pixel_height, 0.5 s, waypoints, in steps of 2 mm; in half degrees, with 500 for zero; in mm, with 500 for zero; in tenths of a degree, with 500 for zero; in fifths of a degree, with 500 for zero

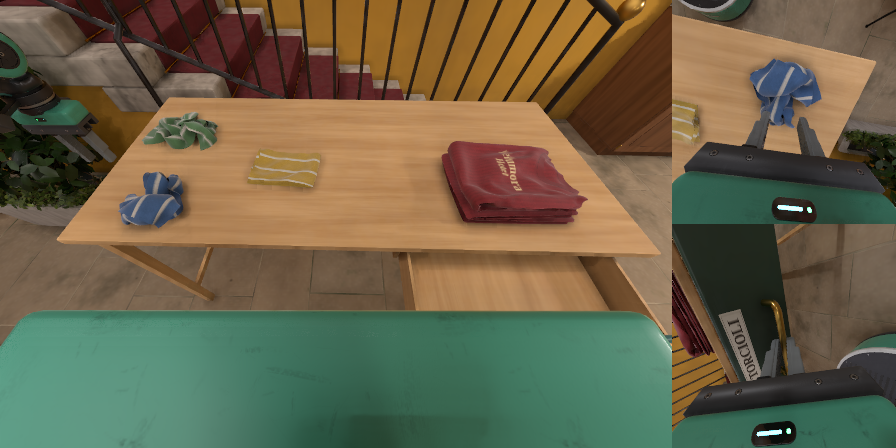R 503 658 -35, 1 59 81, 0 81 -59, 10. L -563 359 421, 0 100 0, -100 0 1, 41. Base. Head 0 57. Camera 1383, 0 84 54, 100 0 0

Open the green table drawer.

R553402364500501499497 L097155512500500500500 E500500
